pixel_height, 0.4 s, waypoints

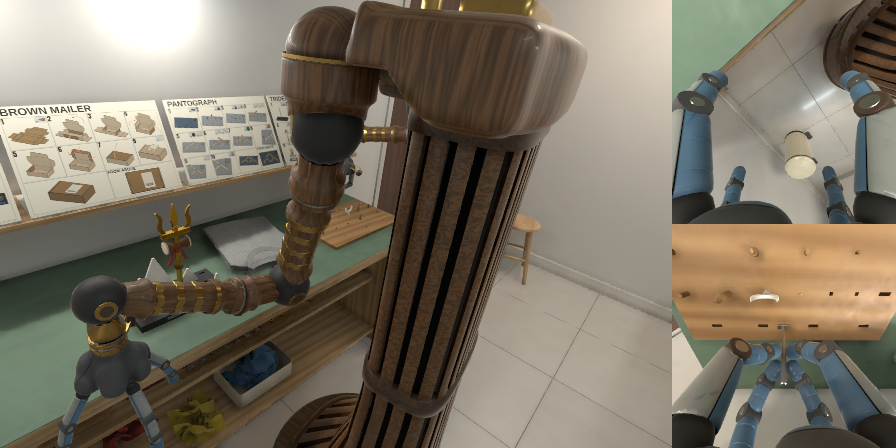R 62 660 1686, -11 99 11, -99 -11 -3, 16, tips 0 -19 178, 17 0 177, 0 17 177, -17 0 177. L -360 723 518, 0 100 0, 56 0 83, 195, tips 0 110 179, 110 0 179, 0 -110 179, -110 0 179. Base. Camera 791, 4 45 89, 100 -10 0

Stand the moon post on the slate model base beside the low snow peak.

R334193113500500500503t500500500i500500500m500501500r501499500 L123411068 B500500500
